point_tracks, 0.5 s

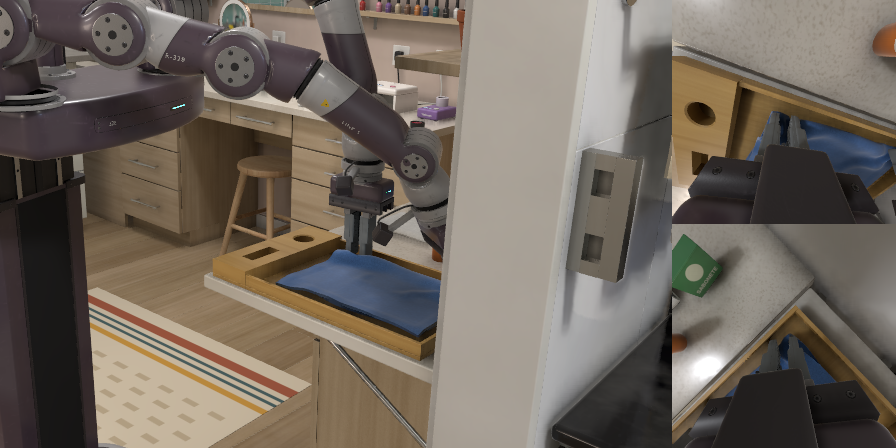R 196 91 1160, 37 83 41, 27 32 -91, 15. L 38 41 1280, -3 95 32, 86 19 -48, 15. Base. Camera 1311, 4 -95 -32
0: (439.7, 216.7, 1.111)
1: (459.9, 278.9, 1.176)
2: (469.9, 288.1, 1.144)
10: (361.4, 178.2, 1.242)
11: (367.3, 250.1, 1.272)
12: (349.0, 245.7, 1.288)
base: (0.000, 0.000, 0.000)

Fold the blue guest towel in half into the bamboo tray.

0: (438.5, 200.4, 1.095)
1: (457.4, 262.6, 1.166)
2: (471.8, 275.1, 1.121)
10: (358.8, 163.2, 1.232)
11: (368.7, 236.9, 1.259)
12: (342.4, 230.8, 1.283)
